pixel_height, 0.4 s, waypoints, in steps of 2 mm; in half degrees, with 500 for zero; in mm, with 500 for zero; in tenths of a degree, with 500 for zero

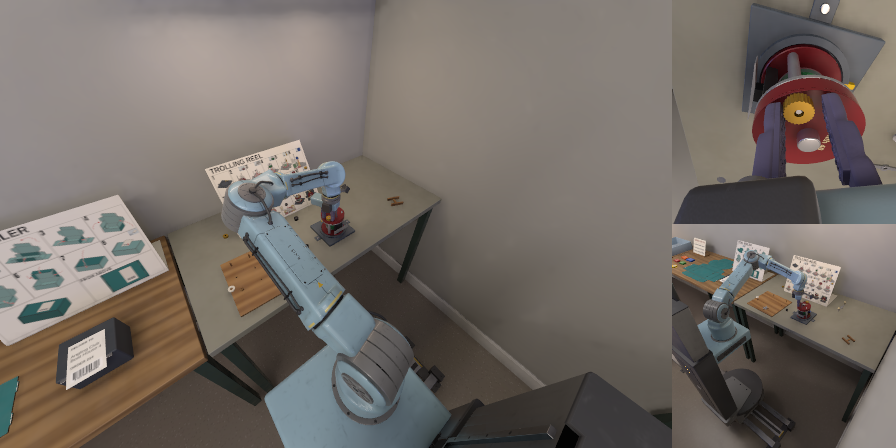R -18 598 649, 0 100 0, -90 0 43, 27. Base. Camera 1512, 0 70 71, 100 0 0

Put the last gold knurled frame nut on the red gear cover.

R331214463500500500499 B500500500
